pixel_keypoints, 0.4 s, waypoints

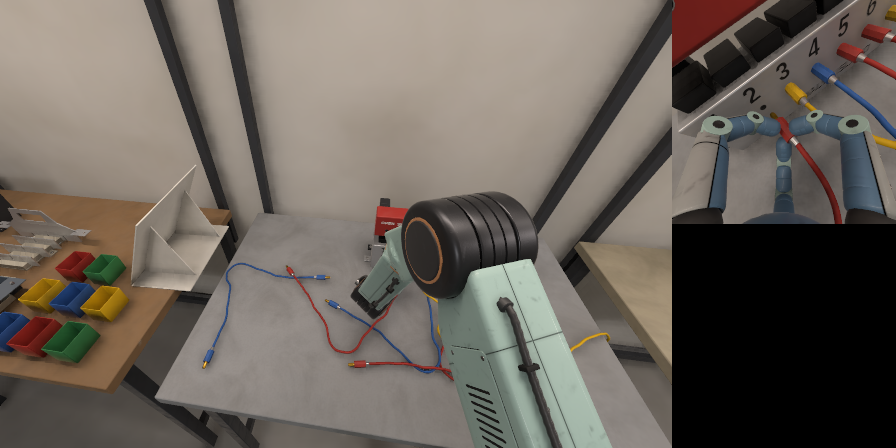R 190 135 830, 44 -10 89, 34 94 -7, 14, tips 0 -13 132, 14 7 131, -14 8 131. Base. Camera 1565, 0 -75 -66

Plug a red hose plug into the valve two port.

R550572510559552508561562509t500501500i486498491m514497491 B500500500
